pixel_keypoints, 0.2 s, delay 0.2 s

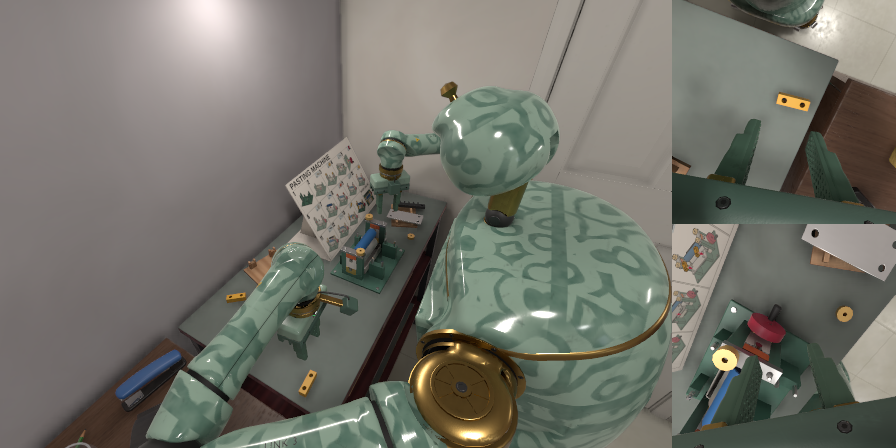R 165 -51 997, 3 79 61, 97 -17 17, 44. L -55 235 621, 3 79 61, -40 57 -72, 44. Base. Camera 1514, -3 -79 -61

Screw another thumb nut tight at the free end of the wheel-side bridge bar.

R562430513552484500564473522 L466617500
